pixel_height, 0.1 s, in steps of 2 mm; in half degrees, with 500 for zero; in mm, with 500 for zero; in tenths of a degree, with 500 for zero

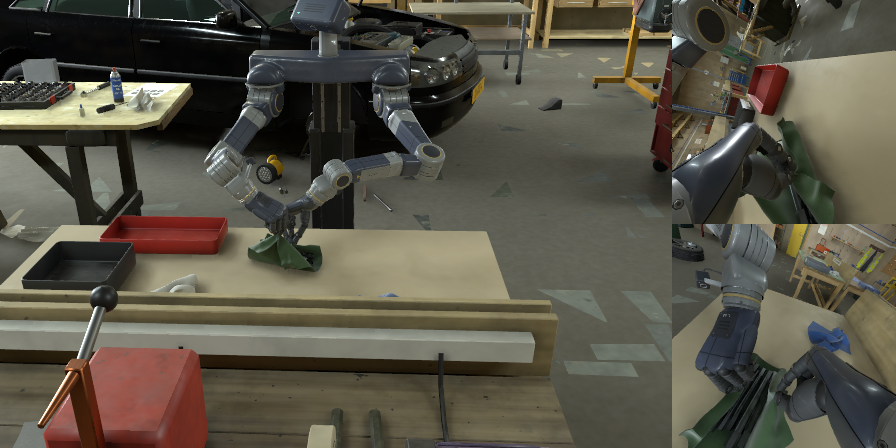R -171 802 1662, 9 96 26, 95 0 -32, 0, tips 15 40 123, 16 54 124, 7 45 63, -11 43 56, -22 42 51. L -138 862 1732, -17 90 -41, 94 1 -35, 0, tips 14 -36 124, 24 -45 124, 6 -46 125, -10 -43 56, -22 -41 51. Base. Camera 1744, 0 43 90, 100 1 0

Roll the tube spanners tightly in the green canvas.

R276230471501501499500t503524489i505477488m500499501r500500500l500500500 L290238441499500500500t504472488i495512494m498513493r500500500l500500500 B500500500
